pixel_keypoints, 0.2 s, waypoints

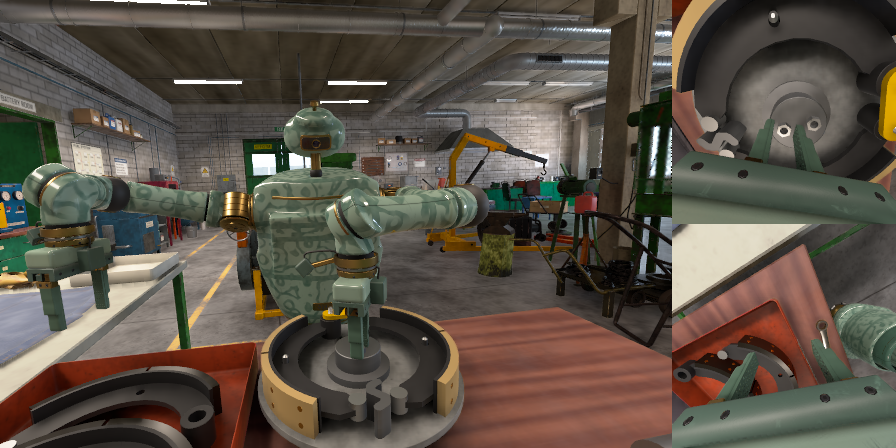R -442 153 534, 3 99 14, 9 -14 99, 74. L 39 197 503, 5 99 13, 31 -14 94, 28. Base. Camera 358, -4 -99 -14

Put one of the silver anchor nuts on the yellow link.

R236529500 L520573499524675474521684526 B500500500
